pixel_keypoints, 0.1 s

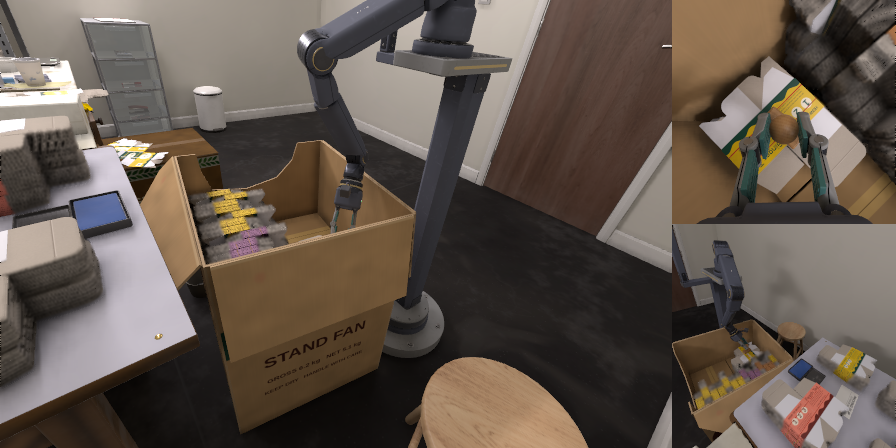R 13 37 879, -20 98 1, -97 -20 11, 29. Camera 1059, 7 -83 -56

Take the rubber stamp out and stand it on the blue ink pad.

R510439475505505472498503469
